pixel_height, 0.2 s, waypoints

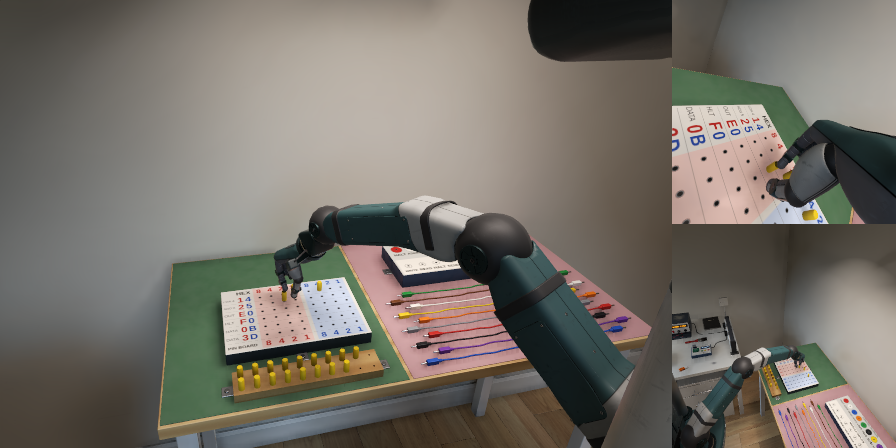R -89 619 884, 0 100 0, -66 0 75, 9, tips 15 30 124, 15 64 125, 7 44 69. Camera 692, 1 45 89, 100 -3 0

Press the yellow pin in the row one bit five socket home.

R289295055499500499501t500500501i500501500m499500502
